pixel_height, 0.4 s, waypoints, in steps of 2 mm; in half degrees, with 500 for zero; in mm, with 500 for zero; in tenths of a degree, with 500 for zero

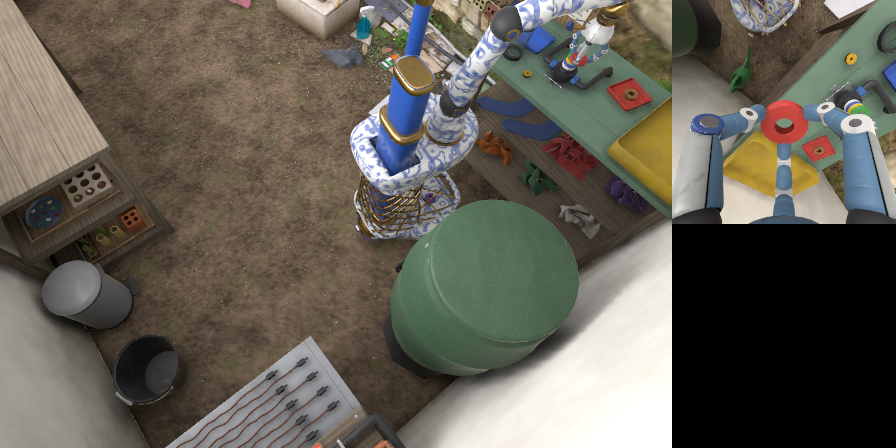R 826 1085 1092, 0 100 -1, 63 1 77, 46, tips 0 -30 146, 27 16 146, -27 16 146. Base. Camera 2206, 1 91 40, 100 -1 0

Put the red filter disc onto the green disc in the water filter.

R579057560500500500485t500520492i474485487m526483487 B556487530
